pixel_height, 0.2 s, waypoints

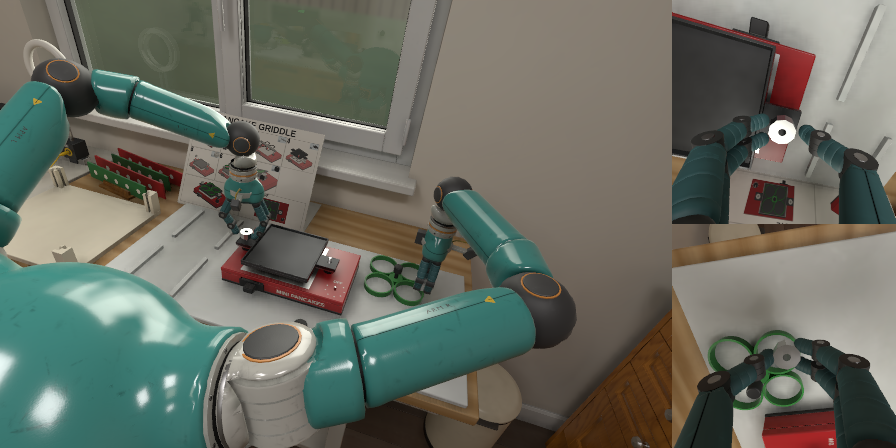R 268 555 607, 0 100 0, -36 0 -93, 18, tips 0 -17 144, 12 19 146, -12 18 146. L -164 524 703, 0 100 0, -100 0 8, 32, tips 0 25 145, 12 -24 146, -12 -24 146. Base. Camera 636, 6 56 82, 99 -11 0

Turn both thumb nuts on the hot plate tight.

R402271097500479501485t500519492i500483493m500485494 L245230110500500500501t500500500i500499500m500500500 B500500500
